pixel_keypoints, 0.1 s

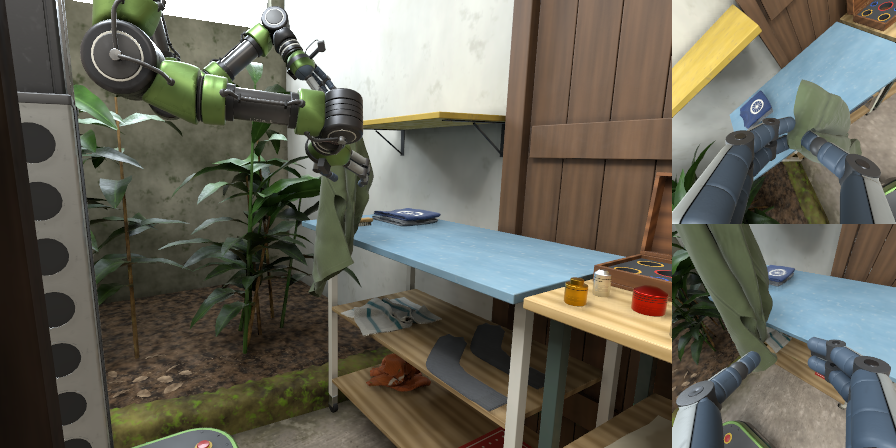R 26 -106 921, 36 37 86, 91 7 -41, 51, tips 0 -35 145, 12 34 146, -12 34 147. L -11 -355 1130, 70 59 42, -8 64 -77, 1, tips 0 21 143, 12 4 145, -12 3 145. Base. Camera 1073, 0 -98 -18

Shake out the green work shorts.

R494387491497427495529428493t500500500i500500500m500500500 L461267505495312505496309498t500481493i500515491m500516491 B500500500
